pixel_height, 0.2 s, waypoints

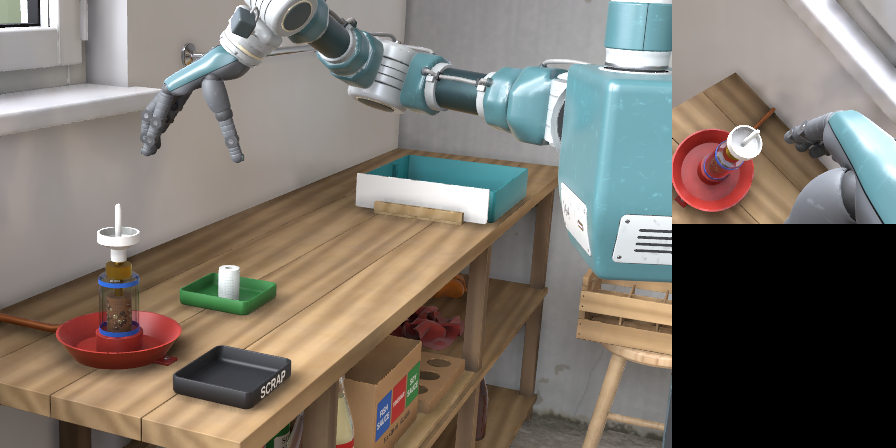R -174 224 1243, -1 100 0, -98 -1 18, 96, tips 15 -12 123, 21 106 124, 4 106 125, -13 107 122, -28 104 102. Base. Camera 502, 1 25 97, 100 -4 0

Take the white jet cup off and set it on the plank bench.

R193148279 B508500500
